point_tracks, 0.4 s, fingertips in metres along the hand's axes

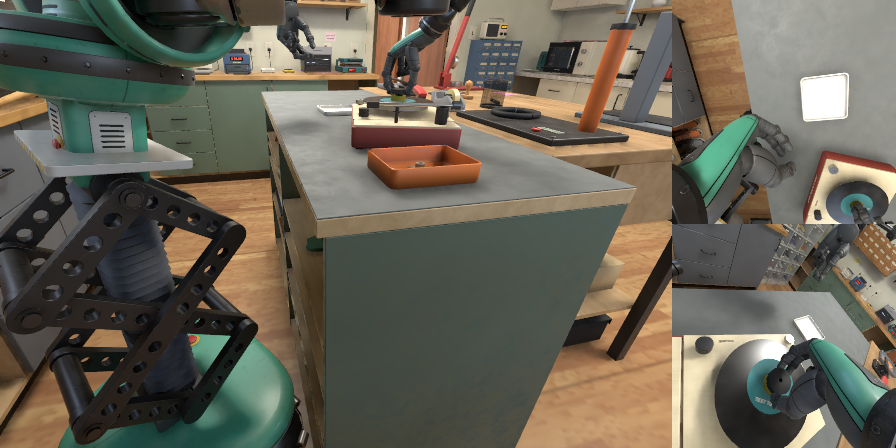R 159 -337 833, -2 89 46, -70 -34 63, 34, tips 14 22 124, 24 71 125, 6 70 125, -10 40 64, -21 39 58. L -76 -508 973, 59 78 -22, 43 -54 -73, 14, tips 15 -32 125, 24 -61 125, 6 -61 125, -10 -40 66, -21 -39 60. Base. Camera 1057, 1 -88 -47
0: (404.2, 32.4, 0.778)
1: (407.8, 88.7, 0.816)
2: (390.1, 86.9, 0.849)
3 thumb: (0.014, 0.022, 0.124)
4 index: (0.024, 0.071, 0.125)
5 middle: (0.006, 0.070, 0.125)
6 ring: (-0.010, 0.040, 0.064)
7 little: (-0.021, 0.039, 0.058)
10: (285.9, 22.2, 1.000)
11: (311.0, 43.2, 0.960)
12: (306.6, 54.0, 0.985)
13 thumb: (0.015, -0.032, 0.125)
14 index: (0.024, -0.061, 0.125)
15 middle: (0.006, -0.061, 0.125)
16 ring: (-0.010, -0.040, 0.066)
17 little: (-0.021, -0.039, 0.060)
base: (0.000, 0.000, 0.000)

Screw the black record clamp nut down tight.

0: (404.5, 32.7, 0.776)
1: (399.7, 89.0, 0.814)
2: (397.7, 87.5, 0.847)
3 thumb: (0.017, 0.048, 0.116)
4 index: (0.022, 0.059, 0.122)
5 middle: (0.005, 0.057, 0.120)
6 ring: (-0.010, 0.040, 0.059)
7 little: (-0.020, 0.039, 0.054)
10: (285.8, 21.8, 0.998)
11: (311.0, 42.9, 0.959)
12: (306.6, 53.6, 0.984)
13 thumb: (0.014, -0.031, 0.125)
16 ring: (-0.010, -0.040, 0.065)
